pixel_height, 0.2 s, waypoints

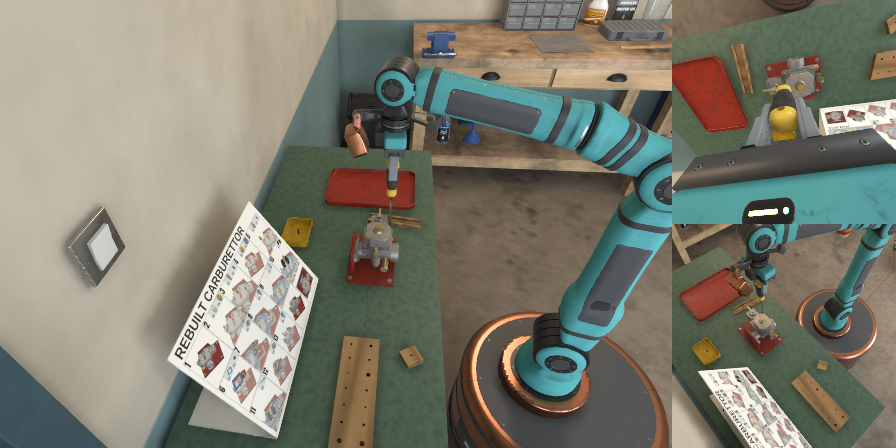R 113 580 840, 0 100 0, -8 0 -100, 31. Camera 871, -3 66 75, 100 4 0

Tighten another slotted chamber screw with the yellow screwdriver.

R392171288500471500491
